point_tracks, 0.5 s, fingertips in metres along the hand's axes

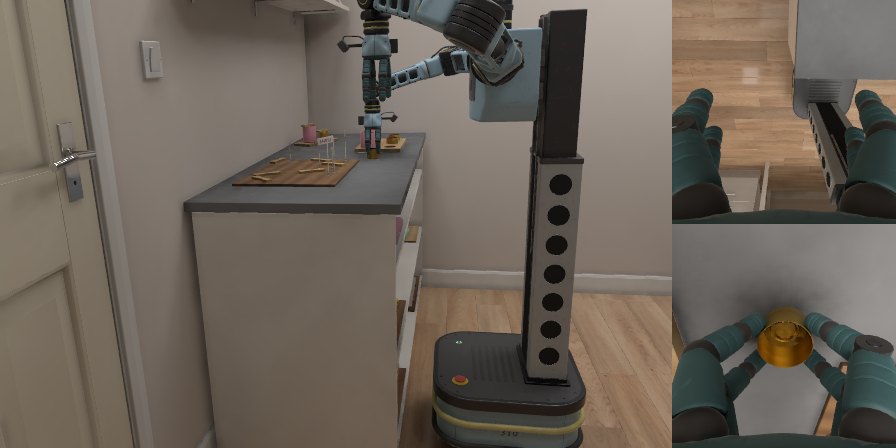R 139 -279 2139, 4 96 27, -11 27 -96, 31, tips 18 -22 132, 19 25 132, -19 25 132, -19 -23 132. L 98 -307 1357, 4 96 27, 19 -27 94, 112, tips 19 66 131, 19 -66 131, -19 -66 131, -19 66 131. Base. Camera 1171, -4 -96 -27
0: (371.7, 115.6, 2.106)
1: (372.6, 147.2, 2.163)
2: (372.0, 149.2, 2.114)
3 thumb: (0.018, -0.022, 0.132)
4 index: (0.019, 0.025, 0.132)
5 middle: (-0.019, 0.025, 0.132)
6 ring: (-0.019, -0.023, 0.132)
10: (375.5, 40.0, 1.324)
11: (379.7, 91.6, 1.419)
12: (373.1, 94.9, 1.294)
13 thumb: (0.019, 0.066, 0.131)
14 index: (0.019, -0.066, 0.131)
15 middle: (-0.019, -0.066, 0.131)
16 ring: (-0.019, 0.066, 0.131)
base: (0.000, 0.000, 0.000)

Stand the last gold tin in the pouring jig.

0: (371.6, 110.8, 2.102)
1: (372.5, 142.8, 2.151)
2: (372.1, 144.2, 2.118)
3 thumb: (0.018, -0.017, 0.130)
4 index: (0.019, 0.017, 0.129)
5 middle: (-0.019, 0.018, 0.130)
6 ring: (-0.019, -0.017, 0.130)
10: (375.5, 40.0, 1.324)
11: (379.7, 91.6, 1.419)
12: (373.1, 94.9, 1.295)
